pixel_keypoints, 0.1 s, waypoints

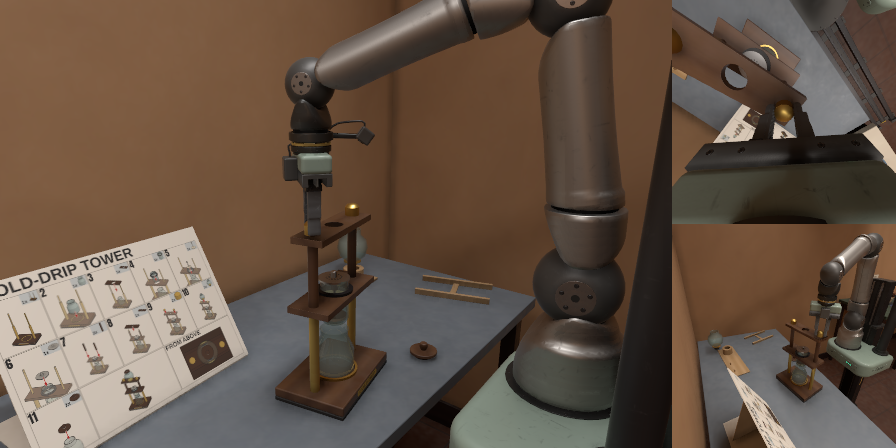R -39 2 796, 0 96 27, 21 26 -94, 26. Base. Camera 550, 0 -96 -27

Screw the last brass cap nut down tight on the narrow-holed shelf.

R474391499480496492471504508 B500500500
